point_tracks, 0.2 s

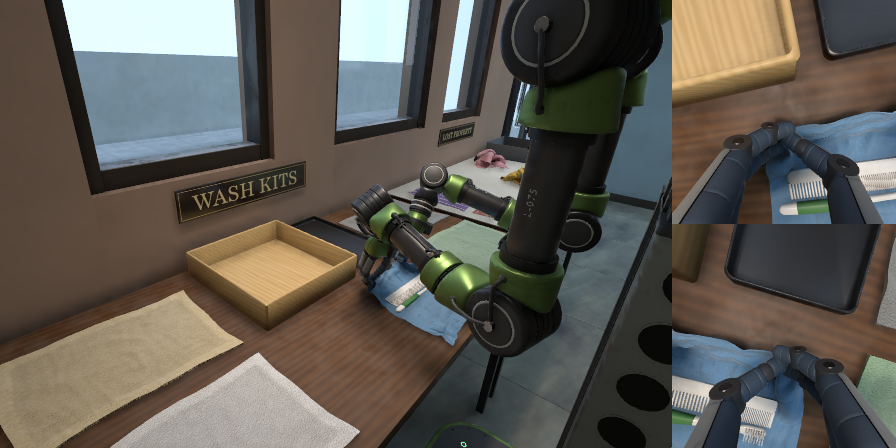R 185 94 1056, -23 81 54, 36 -44 82, 0, tips 0 -5 144, 12 -3 145, -12 4 146. L 86 139 947, -24 81 53, 84 -10 53, 0, tips 0 6 144, 12 3 145, -12 -5 146. Base. Camera 546, 4 -91 -41
0: (414.6, 221.6, 0.992)
1: (399.4, 257.8, 1.048)
2: (400.8, 254.2, 1.065)
3: (0.000, -0.005, 0.144)
4: (0.012, -0.003, 0.145)
5: (-0.012, 0.004, 0.146)
10: (383.3, 240.2, 0.884)
11: (372.0, 276.8, 0.953)
12: (365.8, 278.2, 0.942)
13: (0.000, 0.006, 0.144)
14: (0.012, 0.003, 0.145)
15: (-0.012, -0.005, 0.146)
base: (0.000, 0.000, 0.000)

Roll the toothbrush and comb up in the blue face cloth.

0: (419.0, 222.0, 0.984)
1: (401.0, 256.8, 1.044)
2: (402.4, 253.0, 1.060)
3: (0.000, 0.021, 0.127)
4: (0.012, -0.022, 0.133)
5: (-0.012, -0.018, 0.134)
10: (387.5, 241.0, 0.875)
11: (373.4, 276.1, 0.947)
12: (367.1, 277.2, 0.937)
13: (0.000, -0.021, 0.128)
14: (0.012, 0.020, 0.134)
15: (-0.012, 0.017, 0.134)
